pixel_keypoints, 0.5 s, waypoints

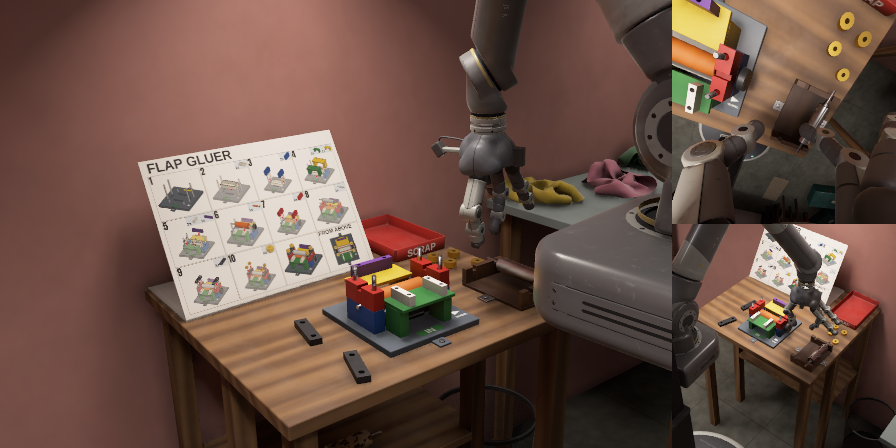R 268 7 1247, 6 94 34, 58 -31 76, 47, tips 0 -39 176, 30 124 157, 0 31 178, -30 124 157. Base. Camera 547, -4 -95 -32

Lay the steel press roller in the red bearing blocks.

R684438542674535552692525529t500511498i500496504m500487497r500495503 B500500500
